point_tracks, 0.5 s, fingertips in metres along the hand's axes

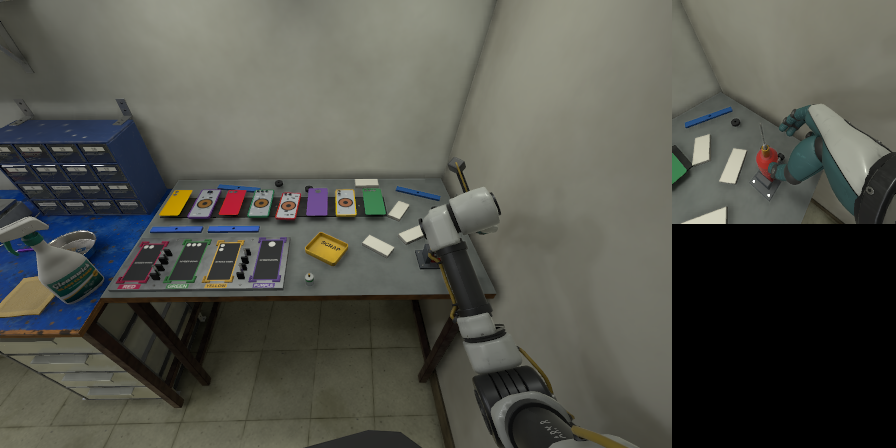R 314 -11 735, -17 25 95, 95 -21 23, 53, tips 15 13 124, 24 81 125, 6 81 125, -10 40 66, -22 39 60. Base. Head -13 42. Camera 682, 0 -73 -69
0: (490.6, 203.7, 0.621)
1: (446.0, 221.6, 0.727)
2: (470.6, 215.5, 0.743)
3 thumb: (0.015, 0.013, 0.124)
4 index: (0.024, 0.081, 0.125)
5 middle: (0.006, 0.081, 0.125)
6 ring: (-0.010, 0.040, 0.066)
7 little: (-0.022, 0.039, 0.060)
base: (0.000, 0.000, 0.000)
head: (-0.222, 0.733)

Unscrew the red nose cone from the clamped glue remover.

0: (467.9, 212.4, 0.634)
1: (435.2, 224.1, 0.753)
2: (464.1, 226.4, 0.748)
4 index: (0.023, 0.081, 0.125)
5 middle: (0.006, 0.082, 0.125)
6 ring: (-0.010, 0.040, 0.067)
7 little: (-0.021, 0.039, 0.060)
